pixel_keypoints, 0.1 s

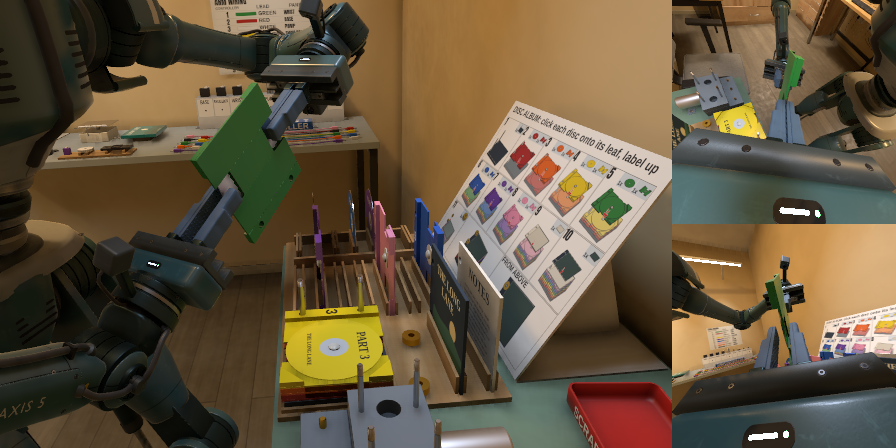R -129 -27 560, 42 -77 48, 86 15 -49, 16. L -79 -119 618, -42 77 -48, -86 -16 49, 0. Base. Camera 421, -5 -92 -39

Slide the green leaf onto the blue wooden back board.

R328585507383454500396457514 L479267500430355500443357500 B500500500
